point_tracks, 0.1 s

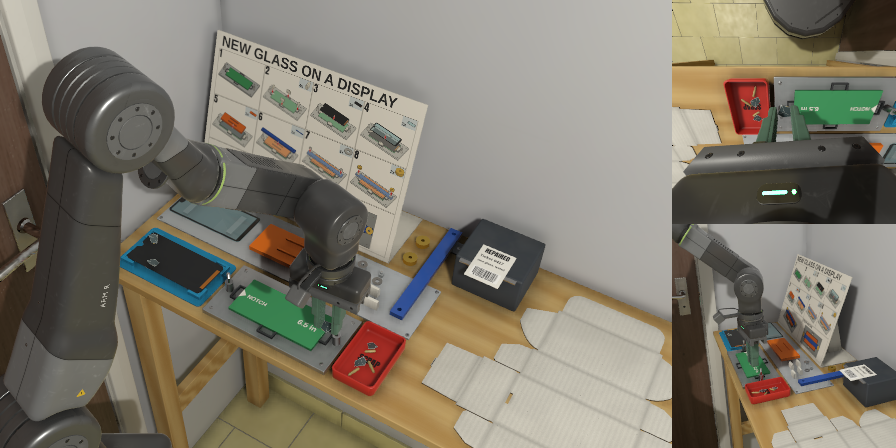R -12 150 1247, -3 72 70, -90 -33 29, 19. Camera 1051, 2 -72 -69
0: (329.5, 268.0, 1.163)
1: (338.4, 325.7, 1.241)
2: (315.9, 316.5, 1.252)

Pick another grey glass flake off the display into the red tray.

0: (354.3, 292.0, 1.155)
1: (361.5, 348.6, 1.232)
2: (339.9, 339.8, 1.243)
